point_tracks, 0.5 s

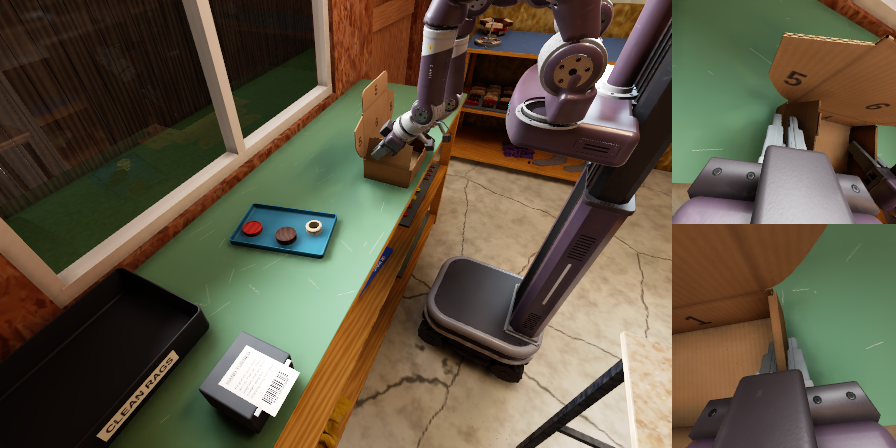R 248 -297 1214, -50 42 75, 44 -63 65, 14. L 126 -215 1005, -44 29 85, 41 -77 48, 9. Base. Camera 648, -4 -73 -68
0: (426.5, 119.8, 1.124)
1: (401.6, 143.7, 1.203)
2: (404.5, 139.3, 1.225)
10: (401.3, 130.8, 0.903)
11: (378.6, 148.6, 1.012)
12: (375.2, 155.0, 0.998)
base: (0.000, 0.000, 0.000)

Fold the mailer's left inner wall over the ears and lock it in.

0: (426.6, 121.0, 1.125)
1: (401.3, 144.1, 1.205)
2: (404.1, 139.9, 1.225)
10: (403.7, 136.1, 0.934)
11: (383.7, 148.5, 1.054)
12: (375.2, 164.6, 1.016)
